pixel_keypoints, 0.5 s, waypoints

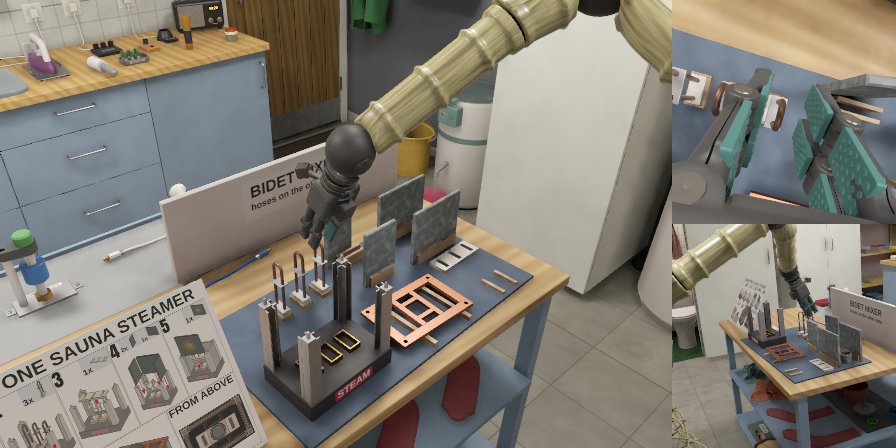R -36 15 1134, -26 60 76, 74 -38 56, 28. Camera 788, -2 -84 -54

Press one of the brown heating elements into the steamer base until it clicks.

R497480520
